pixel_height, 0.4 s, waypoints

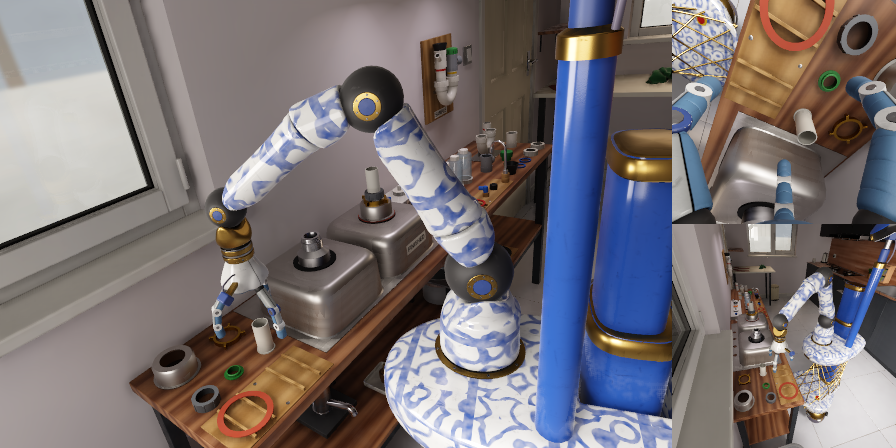R -240 535 740, 0 100 0, -76 0 64, 130, tips 0 -73 147, 63 36 147, -63 36 147. Base. Camera 688, -6 42 91, 99 14 0

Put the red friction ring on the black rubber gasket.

R239395055499497501499t500500500i500500500m500500500 B500500500
